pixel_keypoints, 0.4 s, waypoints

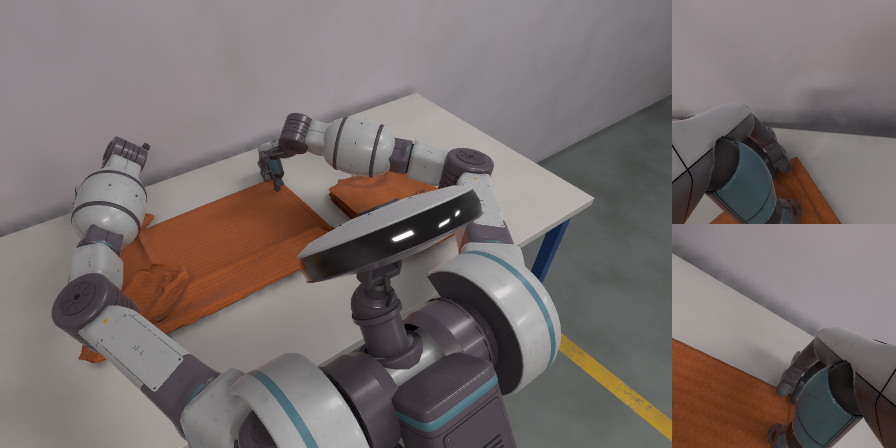R -189 -130 1610, -5 75 66, -51 -58 63, 34, tips 21 31 153, 30 85 155, 6 85 154. L -624 -22 1458, -4 75 67, 99 13 -9, 35, tips 22 -30 153, 30 -85 154, 5 -86 154. Base. Camera 1792, 4 -75 -66

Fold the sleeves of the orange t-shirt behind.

R435386503441444501432428504t501499501i499501500m500501501 L260436503282490502260485503t499501500i500500500m501499500 B500500500
